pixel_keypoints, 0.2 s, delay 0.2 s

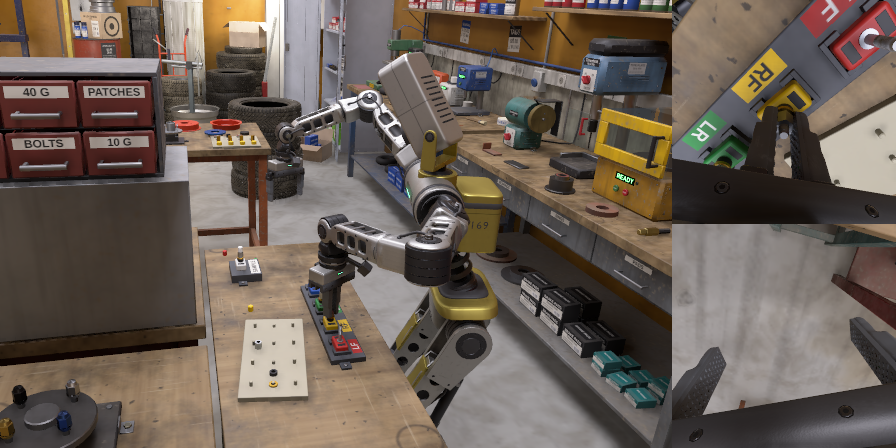R -170 -99 1958, -4 93 36, -76 21 -62, 110. L -12 205 1391, -4 93 37, -67 25 -70, 13. Base. Camera 757, 4 -93 -36

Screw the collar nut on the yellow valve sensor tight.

L496559500487631497501622503 B500500500
